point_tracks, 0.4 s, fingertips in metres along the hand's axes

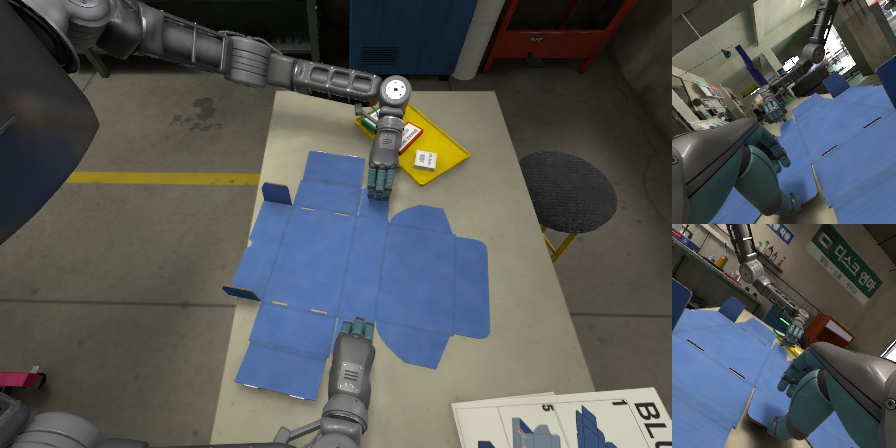R 25 223 590, 11 8 99, 18 -98 6, 36, tips 14 18 125, 21 69 125, 4 69 125, -12 70 121. L 93 -81 763, -5 81 58, 17 -56 81, 37, tips 14 -18 125, 21 -69 126, 4 -70 125, -12 -70 122. Base. Camera 667, -2 -50 -87
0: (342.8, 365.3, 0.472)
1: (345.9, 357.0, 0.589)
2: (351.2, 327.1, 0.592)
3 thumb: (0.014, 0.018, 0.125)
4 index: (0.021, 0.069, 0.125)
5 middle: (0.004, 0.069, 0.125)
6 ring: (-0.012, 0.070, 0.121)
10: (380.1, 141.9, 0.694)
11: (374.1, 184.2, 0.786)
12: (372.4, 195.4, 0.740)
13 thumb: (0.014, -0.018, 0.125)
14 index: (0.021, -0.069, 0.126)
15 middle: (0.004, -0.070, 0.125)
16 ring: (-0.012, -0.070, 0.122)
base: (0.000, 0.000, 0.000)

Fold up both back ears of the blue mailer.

0: (345.3, 350.0, 0.452)
1: (348.8, 338.9, 0.570)
2: (352.4, 318.0, 0.572)
3 thumb: (0.016, 0.033, 0.122)
10: (381.0, 137.3, 0.659)
11: (373.9, 184.1, 0.744)
12: (372.6, 192.4, 0.709)
13 thumb: (0.016, -0.033, 0.122)
15 middle: (0.004, -0.069, 0.125)
